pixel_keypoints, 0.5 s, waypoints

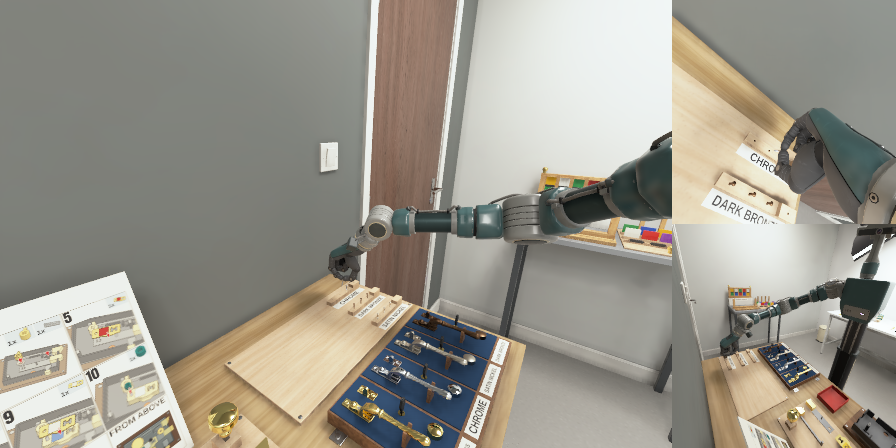R 20 164 881, 2 94 35, -81 -19 55, 0, tips 17 37 106, 19 52 108, 6 44 69, -10 41 61, -21 41 55. Base. Camera 484, 1 -95 -30

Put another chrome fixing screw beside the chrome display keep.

R541557272544626289531624283t501502498i500499499m500500500r500500500l500500500
